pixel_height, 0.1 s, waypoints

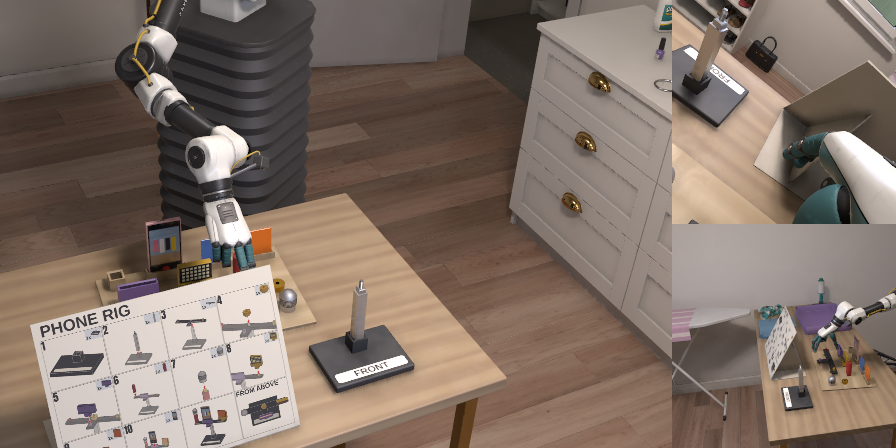R -129 1219 1557, -1 100 0, 44 0 -90, 96, tips 15 -13 123, 24 106 124, 6 106 125, -10 40 66, -21 39 60. Base. Camera 1373, 3 58 81, 100 -5 0

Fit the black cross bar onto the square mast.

R231267151500500499500t500501500i500500500m500500500r500500500l500500499 B492473453
